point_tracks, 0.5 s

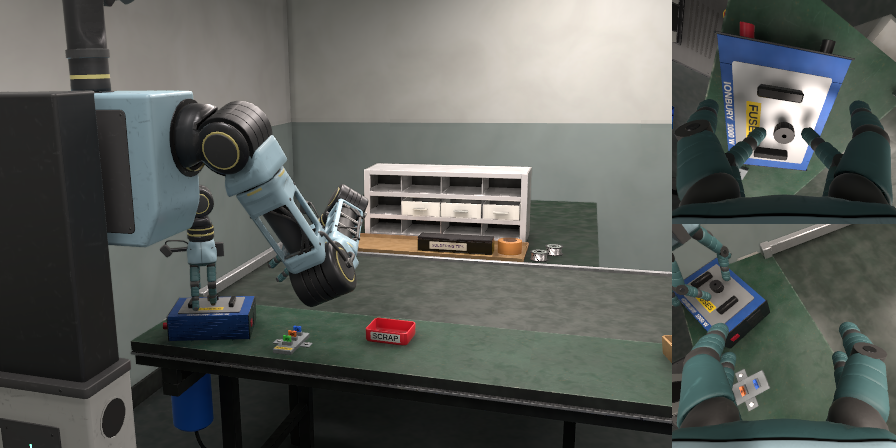R -82 91 1621, -48 59 65, 71 -17 68, 112, tips 19 -66 131, 19 66 131, -19 66 131, -19 -66 131. L -300 164 1639, 2 97 22, -16 -21 96, 112, tips 19 75 127, 19 -75 127, -19 -29 131, -19 29 131. Base. Camera 591, -2 -98 -22
0: (323.6, 232.3, 1.543)
1: (276.4, 269.4, 1.576)
2: (319.9, 257.4, 1.665)
3: (0.019, -0.066, 0.131)
4: (0.019, 0.066, 0.131)
5: (-0.019, 0.066, 0.131)
6: (-0.019, -0.066, 0.131)
10: (200.4, 243.8, 1.612)
11: (204.2, 285.9, 1.702)
12: (203.5, 303.8, 1.575)
13: (0.019, 0.075, 0.127)
14: (0.019, -0.075, 0.127)
15: (-0.019, -0.029, 0.131)
16: (-0.019, 0.029, 0.131)
base: (0.000, 0.000, 0.000)

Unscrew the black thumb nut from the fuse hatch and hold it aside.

0: (323.7, 232.3, 1.543)
1: (276.5, 269.4, 1.576)
2: (320.0, 257.4, 1.665)
10: (205.2, 241.3, 1.631)
11: (234.0, 286.3, 1.693)
12: (181.6, 297.3, 1.620)
